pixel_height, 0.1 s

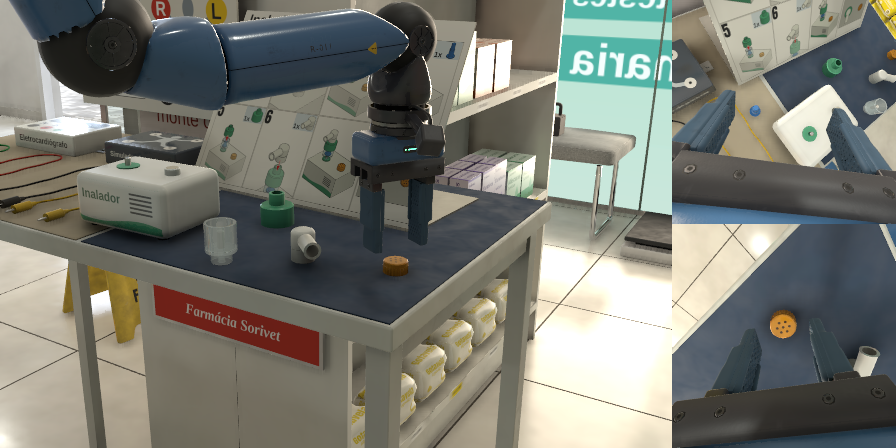R 69 304 857, 0 100 0, -89 0 -46, 50. L -312 114 1145, 66 75 8, 24 -11 -96, 94. Camera 349, 0 32 95, 100 0 0

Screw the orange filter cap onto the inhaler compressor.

R395251025500500500495 L116041235
